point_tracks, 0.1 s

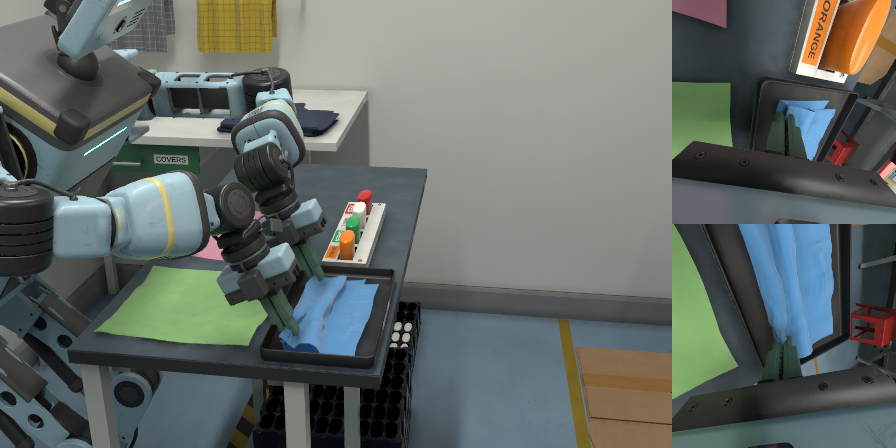R -71 156 1232, 44 85 28, 88 -35 -32, 2. L -36 86 1415, 42 86 28, 89 -34 -31, 2. Base. Camera 642, -2 -93 -38
0: (250.6, 259.8, 1.199)
1: (281.6, 329.1, 1.236)
2: (294.2, 324.6, 1.229)
10: (283.6, 212.9, 1.382)
11: (319.8, 271.0, 1.412)
12: (308.5, 275.1, 1.419)
base: (0.000, 0.000, 0.000)

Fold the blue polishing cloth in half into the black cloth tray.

0: (248.6, 261.7, 1.200)
1: (280.2, 330.8, 1.236)
2: (291.6, 326.7, 1.230)
10: (282.0, 214.4, 1.384)
11: (317.6, 272.6, 1.414)
12: (307.4, 276.3, 1.420)
